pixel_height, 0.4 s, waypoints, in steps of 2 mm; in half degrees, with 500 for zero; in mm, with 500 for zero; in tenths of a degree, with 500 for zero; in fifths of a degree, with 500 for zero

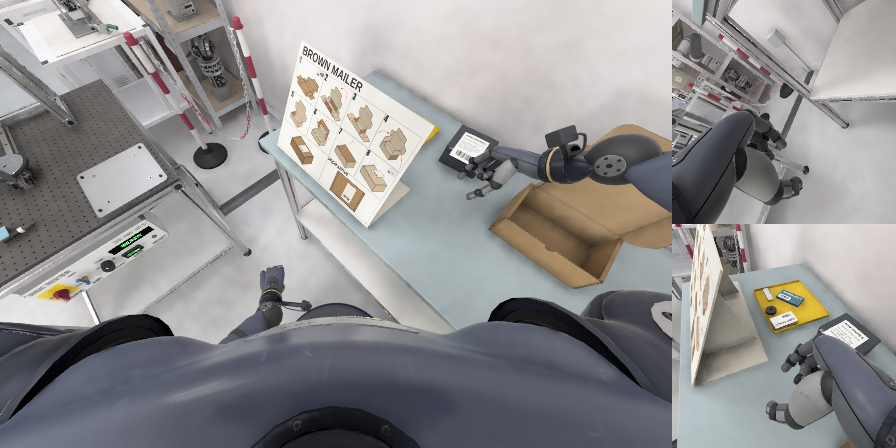R 299 438 313, -51 85 -13, -4 12 99, 27, tips 15 18 125, 15 76 125, 6 43 74, -10 40 66, -21 39 59. L -203 843 188, -18 97 16, 4 17 -98, 27, tips 15 -17 125, 15 -75 125, 6 -43 75, -10 -41 66, -22 -39 60. Base. Head -2 64. Camera 1449, 0 90 44, 100 0 0

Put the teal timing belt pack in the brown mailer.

R467183506t500500500i500500500m500500500r500500499l500500501 L278279303500500500499t499500499i500500500m500500500r500500500l500500500 B594494428
